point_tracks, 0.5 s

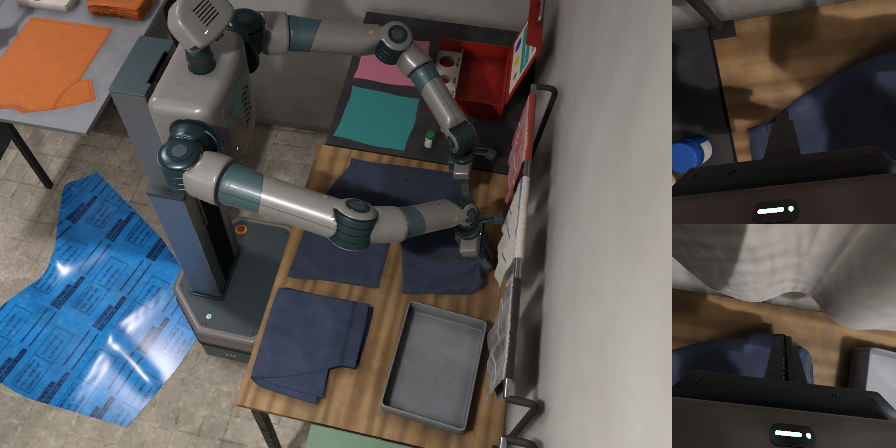R 435 112 1779, 45 57 69, -22 82 -53, 3. L 419 -105 1986, 22 57 79, -22 82 -53, 0. Base. Camera 2436, -2 -54 -84
0: (474.0, 239.0, 1.696)
1: (486.7, 258.5, 1.786)
2: (485.9, 265.3, 1.773)
10: (463.4, 166.0, 1.891)
11: (465.3, 192.7, 1.980)
12: (466.0, 187.8, 1.991)
base: (0.000, 0.000, 0.000)

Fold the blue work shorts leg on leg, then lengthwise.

0: (468.8, 228.9, 1.669)
1: (481.7, 249.7, 1.758)
2: (481.0, 255.7, 1.747)
10: (463.4, 166.1, 1.891)
11: (465.2, 192.7, 1.981)
12: (465.9, 187.8, 1.991)
